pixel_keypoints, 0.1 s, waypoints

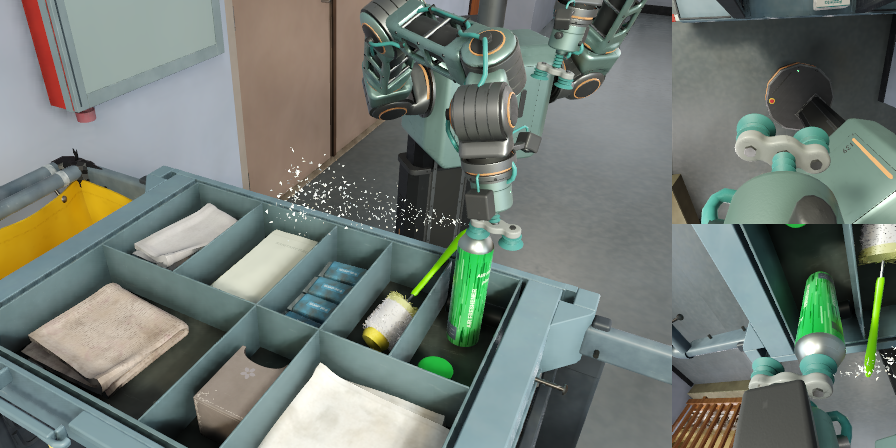R 222 30 803, 20 89 40, -78 -10 62, 40. L 385 -255 1042, -13 83 54, -68 -47 57, 40. Camera 1665, 0 -84 -54

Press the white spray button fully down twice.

R652402488682529488640522488 L736186498698281498728297498
